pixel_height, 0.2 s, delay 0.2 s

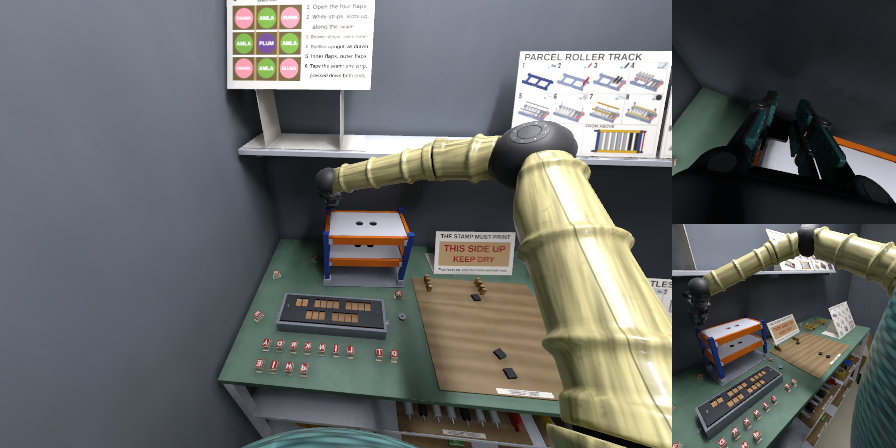R -20 461 824, 2 68 74, 100 -5 2, 26. Base. Camera 805, 0 58 81, 100 0 0

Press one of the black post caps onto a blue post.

R327199327505502505487 B500500500
